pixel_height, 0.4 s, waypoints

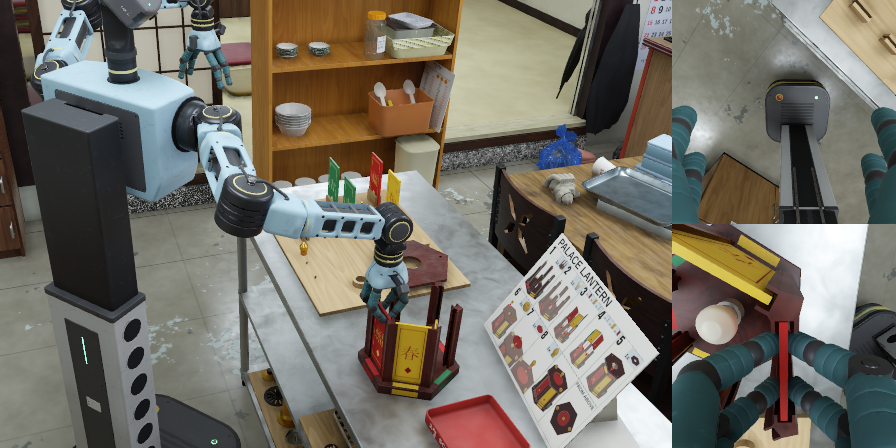R 144 950 1225, 0 100 0, -93 0 -36, 0, tips 19 -8 130, 19 8 130, -19 7 131, -19 -8 131. L -323 684 1879, 0 100 0, 87 0 -49, 112, tips 19 66 131, 19 -66 131, -19 -66 131, -19 66 131. Base. Camera 1126, 2 52 86, 100 -5 0

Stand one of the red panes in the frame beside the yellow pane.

R382311175500501500500t500501499i500498498m500498499r500502499 L204076442500500500500 B500500500
